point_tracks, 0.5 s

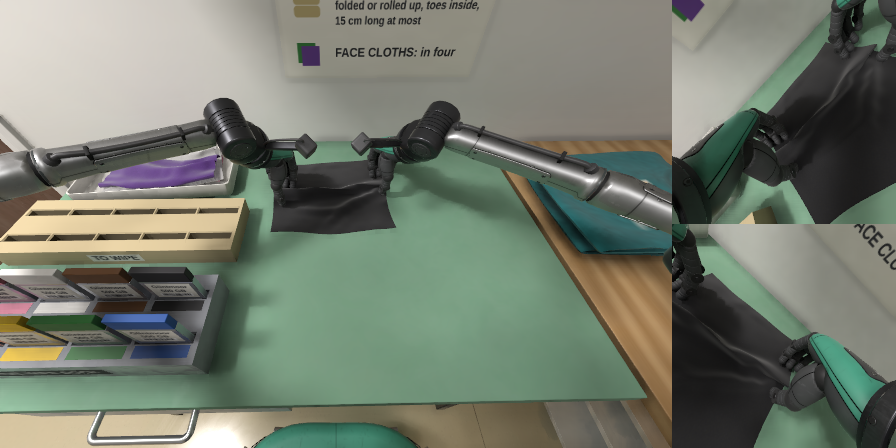R 95 -98 603, -5 60 80, -21 -79 58, 40, tips 15 19 124, 21 74 125, 4 74 125, -13 75 122, -27 76 110. L -108 -70 579, 1 68 73, -20 72 -67, 40, tips 15 -20 125, 21 -74 125, 4 -75 125, -13 -74 121, -27 -76 109. Base. Head 0 38. Camera 1216, 0 -64 -77
0: (388.5, 132.9, 0.507)
1: (381.5, 188.9, 0.585)
2: (373.4, 170.3, 0.620)
3: (0.015, 0.019, 0.124)
4: (0.021, 0.074, 0.125)
5: (0.004, 0.074, 0.125)
6: (-0.013, 0.075, 0.122)
7: (-0.027, 0.076, 0.110)
10: (275.4, 140.1, 0.492)
11: (280.4, 199.7, 0.559)
12: (289.3, 182.1, 0.599)
13: (0.015, -0.020, 0.125)
14: (0.021, -0.074, 0.125)
15: (0.004, -0.075, 0.125)
16: (-0.013, -0.074, 0.121)
17: (-0.027, -0.076, 0.109)
base: (0.000, 0.000, 0.000)
head: (0.000, 0.665)

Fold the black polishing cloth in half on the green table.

0: (389.4, 133.9, 0.509)
1: (380.5, 186.0, 0.594)
2: (374.7, 172.1, 0.619)
3: (0.015, 0.024, 0.124)
4: (0.021, 0.073, 0.125)
5: (0.004, 0.073, 0.125)
6: (-0.013, 0.070, 0.122)
7: (-0.027, 0.073, 0.110)
10: (274.7, 140.6, 0.490)
11: (280.8, 199.1, 0.561)
12: (289.2, 181.7, 0.598)
14: (0.021, -0.073, 0.125)
15: (0.004, -0.073, 0.125)
16: (-0.013, -0.071, 0.121)
17: (-0.027, -0.073, 0.109)
